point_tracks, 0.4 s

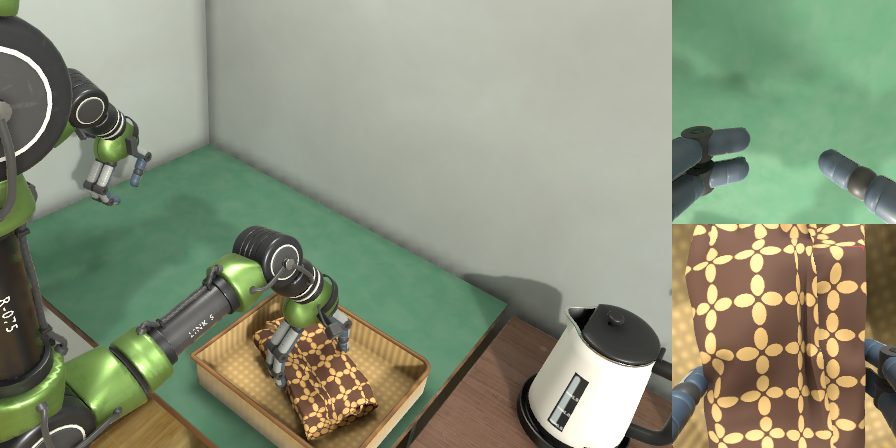R -40 219 969, -2 87 49, -83 26 -49, 108, tips 0 -63 145, 12 62 146, -12 61 146. L -405 -57 1141, -10 80 59, 43 -50 75, 46, tips 0 32 129, 12 -31 131, -12 -31 131. Base. Camera 806, 10 -80 -59
0: (310.1, 298.8, 0.910)
1: (342.5, 344.4, 1.001)
2: (275.3, 373.8, 0.938)
3: (0.000, -0.063, 0.145)
4: (0.012, 0.062, 0.146)
5: (-0.012, 0.061, 0.146)
10: (114.9, 137.4, 1.070)
11: (134.2, 185.2, 1.165)
12: (110.2, 201.2, 1.116)
13: (0.000, 0.032, 0.129)
14: (0.012, -0.031, 0.131)
15: (-0.012, -0.031, 0.131)
base: (0.000, 0.000, 0.000)

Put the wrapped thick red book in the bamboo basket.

0: (308.3, 311.4, 0.924)
1: (337.0, 356.7, 1.011)
2: (278.3, 383.1, 0.956)
3: (0.000, -0.036, 0.147)
4: (0.012, 0.038, 0.147)
5: (-0.012, 0.038, 0.147)
10: (114.8, 137.3, 1.070)
11: (134.1, 185.2, 1.165)
12: (110.1, 201.2, 1.116)
14: (0.012, -0.030, 0.131)
